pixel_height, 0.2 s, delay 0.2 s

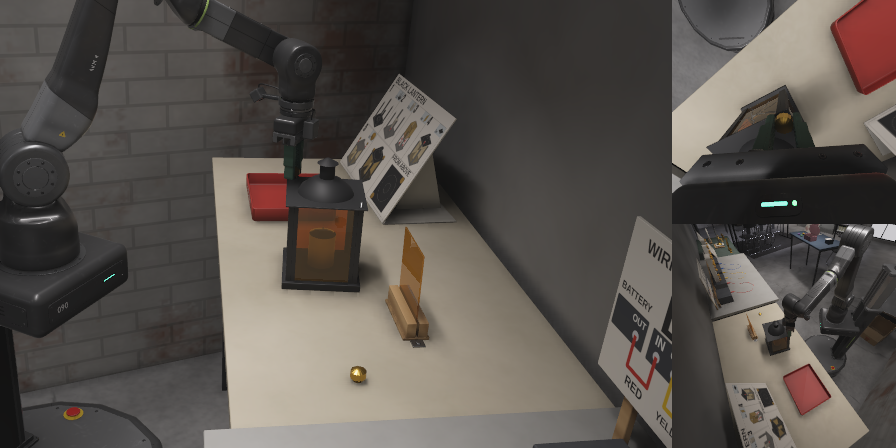R -47 541 1426, 1 100 0, 34 0 94, 25. Base. Camera 738, 3 42 91, 100 -8 0

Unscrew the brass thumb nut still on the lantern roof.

R292170197499398501475 B500500500
